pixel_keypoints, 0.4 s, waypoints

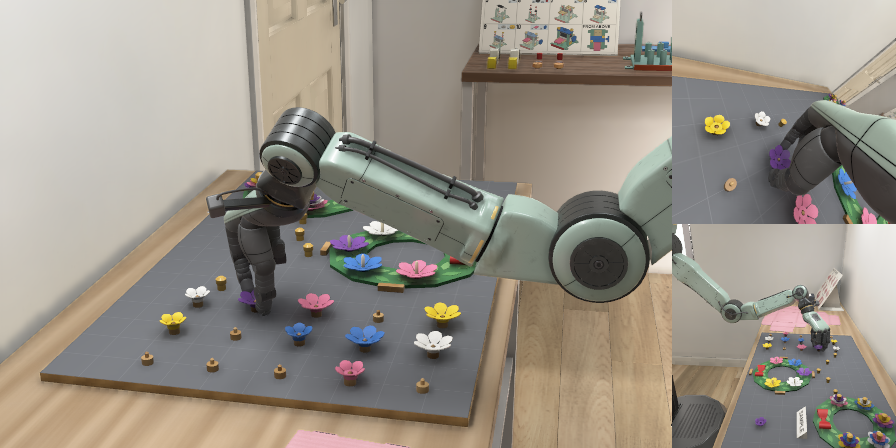R -107 88 1229, 2 92 38, -41 -34 84, 23, tips 19 25 148, 20 82 150, 8 53 89, -14 48 79. Camera 550, -3 -94 -35

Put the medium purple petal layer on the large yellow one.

R414471500423607502413589499t500501500i500499500m500500498r500500500
